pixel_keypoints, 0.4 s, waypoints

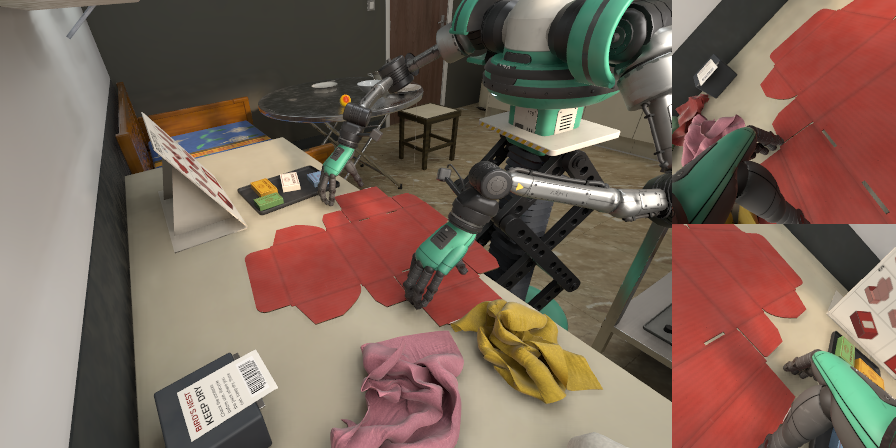R 26 -93 1018, 23 76 61, -81 49 -32, 96, tips 15 -12 123, 21 102 125, 4 106 125, -13 107 122, -28 104 102. L 196 113 671, 24 78 58, 91 -39 15, 96, tips 15 12 123, 21 -106 124, 4 -106 125, -13 -106 122, -27 -101 104. Base. Camera 1298, -8 -84 -54

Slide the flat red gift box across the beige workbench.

R499400502524439502493467502t501500499i500503499m499501500r500500500l500500500 L597500548624550546577587541t500500500i500500500m500500500r500500500l500497498 B500500500
